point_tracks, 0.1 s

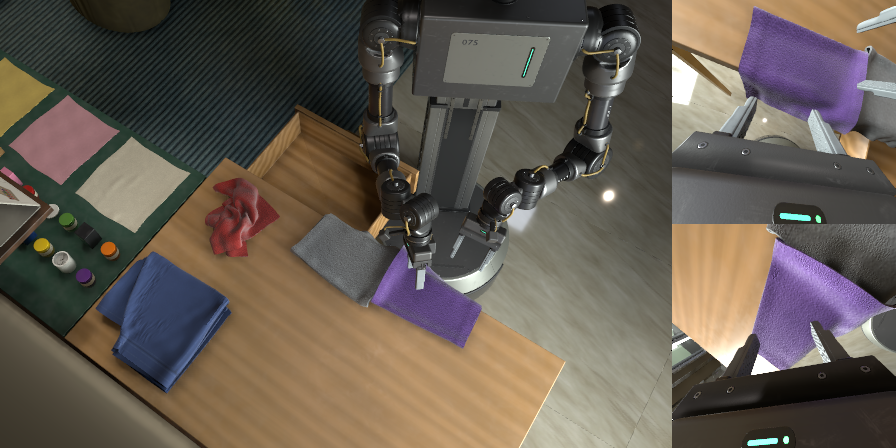R 209 132 1697, 3 78 62, -15 -61 78, 72. L 352 95 1725, -31 80 52, -89 -43 13, 72. Base. Camera 2482, -3 -45 -89
0: (416.5, 238.1, 1.622)
1: (418.9, 285.1, 1.661)
2: (410.2, 261.5, 1.733)
10: (486.2, 222.7, 1.663)
11: (450.9, 250.9, 1.731)
12: (482.7, 266.2, 1.719)
base: (0.000, 0.000, 0.000)

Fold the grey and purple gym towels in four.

0: (418.7, 245.0, 1.614)
1: (422.6, 291.0, 1.658)
2: (408.8, 267.2, 1.725)
10: (481.7, 224.0, 1.663)
11: (447.1, 252.1, 1.733)
12: (478.8, 267.4, 1.719)
